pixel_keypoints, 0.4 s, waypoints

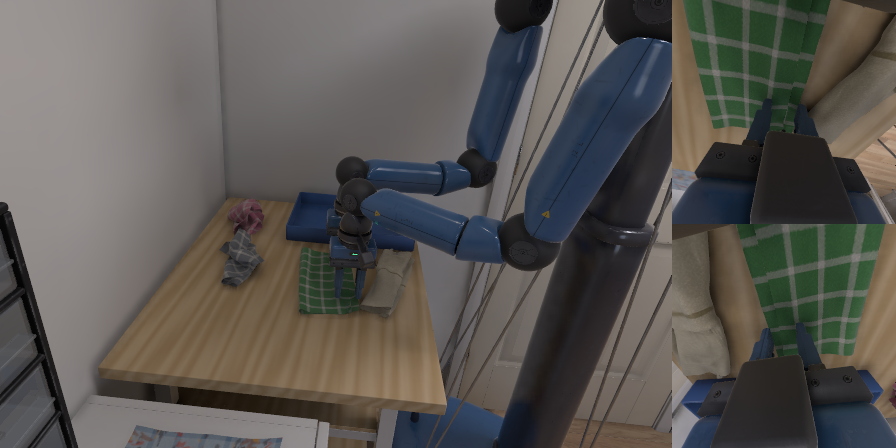R 18 84 1101, -8 89 44, -100 -5 -8, 34. L 26 147 975, -8 90 43, 100 5 8, 34. Base. Camera 583, 6 -90 -44

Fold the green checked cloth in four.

R511491506517556505495555505 L515534506522606506499604506 B500500500
